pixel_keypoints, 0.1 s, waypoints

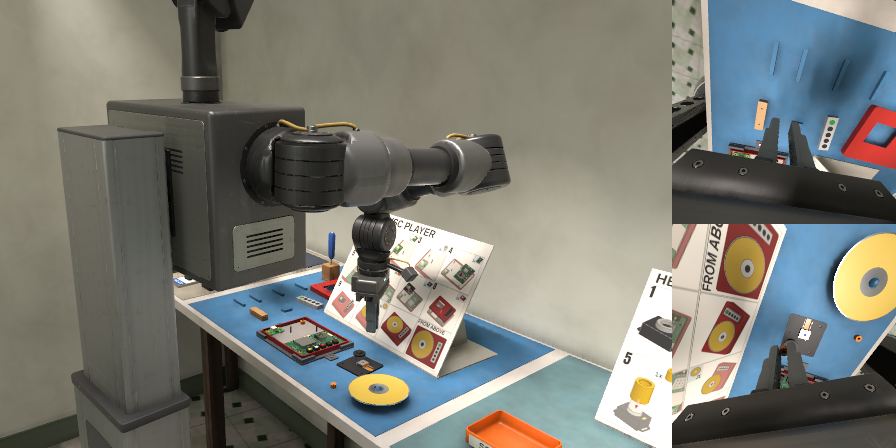R 79 220 1302, 0 97 25, -31 23 -92, 10. L -187 130 1575, 1 97 23, 79 -15 60, 14. Base. Camera 622, 1 -97 -25

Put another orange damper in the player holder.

R495549567498621560492625571 L425505503432569504421572504 B500500500
